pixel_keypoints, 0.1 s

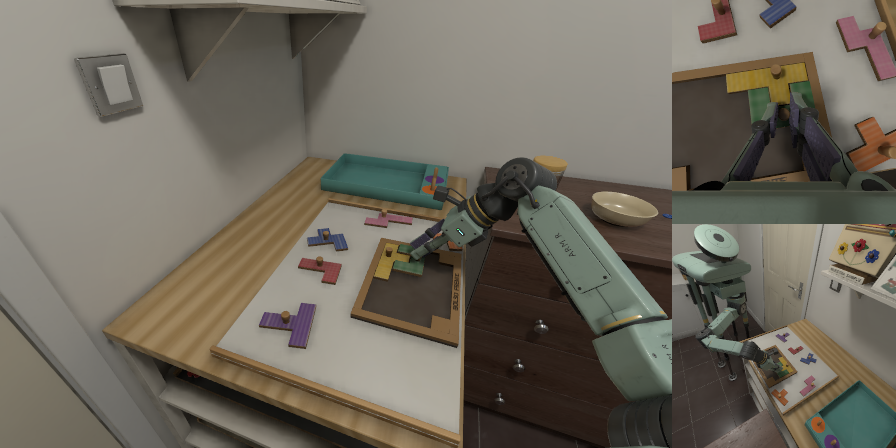R 187 56 678, -52 51 68, 49 -48 73, 15. Base. Camera 1282, 0 -83 -55

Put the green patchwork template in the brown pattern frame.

R625498506581543513583535498 B500500500
